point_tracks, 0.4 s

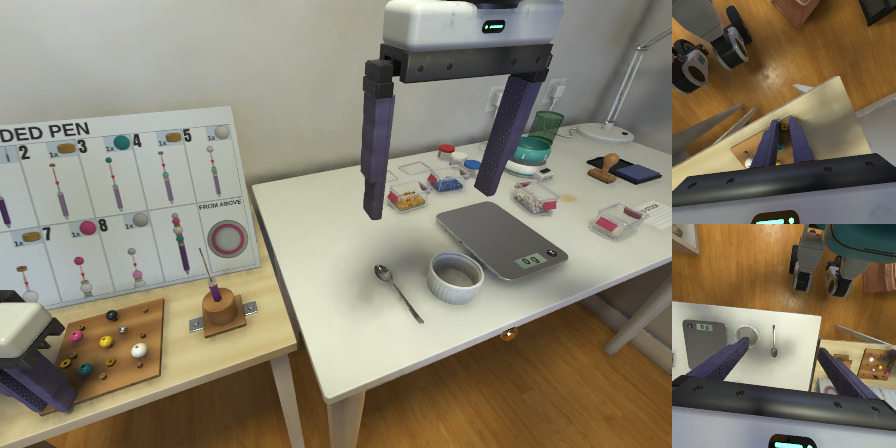R 103 -34 329, 0 79 61, -95 20 -25, 128. L -361 222 393, 0 79 61, -100 0 -1, 20. Base. Camera 1197, 0 -79 -61
0: (460.2, 67.7, 0.255)
1: (489.2, 180.3, 0.347)
2: (368.1, 204.0, 0.310)
10: (-13.5, 346.0, 0.320)
11: (35.6, 397.4, 0.393)
12: (67.2, 397.3, 0.394)
base: (0.000, 0.000, 0.000)

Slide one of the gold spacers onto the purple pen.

0: (460.3, 67.7, 0.255)
1: (489.3, 180.3, 0.347)
2: (368.2, 204.1, 0.310)
10: (-13.9, 346.5, 0.320)
11: (37.0, 397.8, 0.393)
12: (65.5, 397.6, 0.393)
